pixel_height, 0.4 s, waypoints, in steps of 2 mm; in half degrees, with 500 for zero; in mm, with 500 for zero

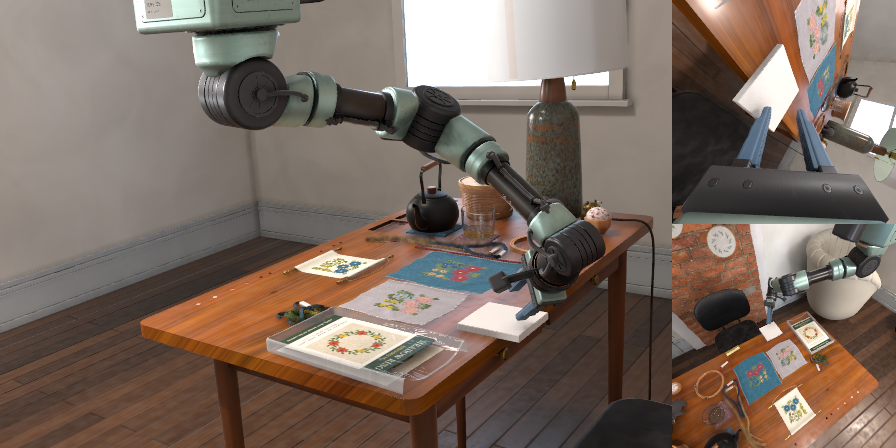R 262 462 1186, -13 59 79, -10 -81 58, 37. Camera 1254, -2 25 97, 100 8 0

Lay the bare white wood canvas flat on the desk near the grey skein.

R537321384524505504511
